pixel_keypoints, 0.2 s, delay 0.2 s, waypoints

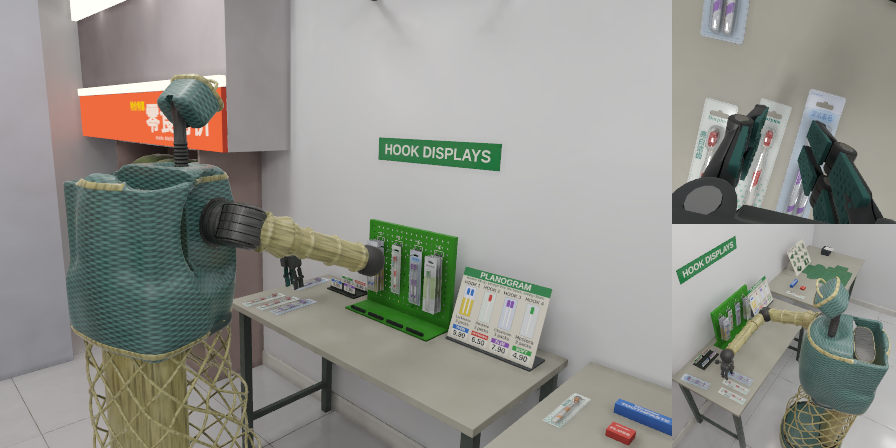R -185 261 2191, 10 95 30, 69 16 -71, 45. Base. Camera 798, 2 -98 -21

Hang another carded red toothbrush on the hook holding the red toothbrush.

R452555506448591501456597501
